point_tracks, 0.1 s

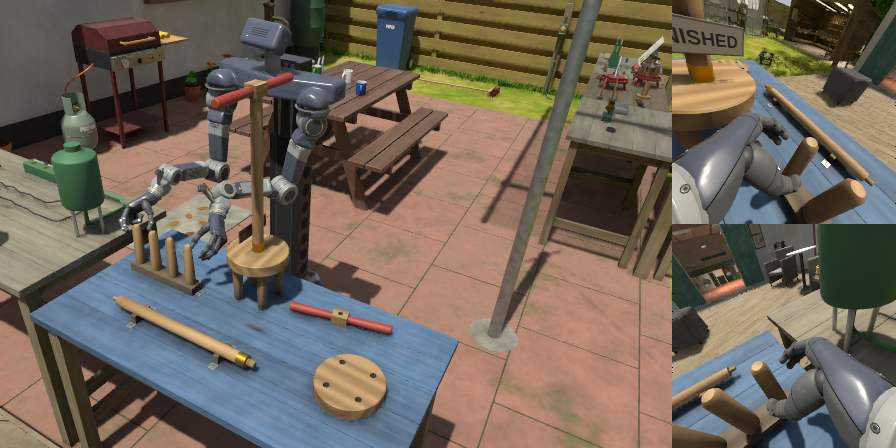R -691 15 1774, 15 94 -31, -97 7 -24, 57, tips 15 11 124, 24 83 125, 6 83 125, -10 40 66, -22 39 60. L -457 88 1682, -62 77 -13, -65 -42 63, 57, tips 15 -11 124, 24 -83 125, 6 -83 125, -10 -40 66, -22 -39 60. Base. Camera 1827, 7 -86 -51
0: (136.2, 195.4, 1.811)
1: (148.8, 226.4, 1.784)
2: (125.3, 228.0, 1.765)
3: (0.015, 0.011, 0.124)
4: (0.024, 0.083, 0.125)
5: (0.006, 0.083, 0.125)
6: (-0.010, 0.040, 0.066)
7: (-0.022, 0.039, 0.060)
10: (220.3, 221.5, 1.697)
11: (191.3, 244.4, 1.706)
12: (202.5, 255.0, 1.658)
13: (0.015, -0.011, 0.124)
14: (0.024, -0.083, 0.125)
15: (0.006, -0.083, 0.125)
16: (-0.010, -0.040, 0.066)
17: (-0.022, -0.039, 0.060)
base: (0.000, 0.000, 0.000)

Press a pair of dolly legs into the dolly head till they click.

0: (136.3, 201.8, 1.804)
1: (147.7, 233.0, 1.775)
2: (126.4, 234.5, 1.758)
3: (0.015, 0.015, 0.124)
4: (0.024, 0.078, 0.125)
5: (0.006, 0.078, 0.125)
6: (-0.010, 0.040, 0.065)
7: (-0.021, 0.039, 0.060)
10: (215.2, 227.2, 1.694)
11: (186.6, 250.5, 1.700)
12: (196.7, 260.3, 1.657)
13: (0.015, -0.015, 0.124)
14: (0.024, -0.078, 0.125)
15: (0.007, -0.078, 0.125)
16: (-0.010, -0.040, 0.067)
17: (-0.021, -0.039, 0.060)
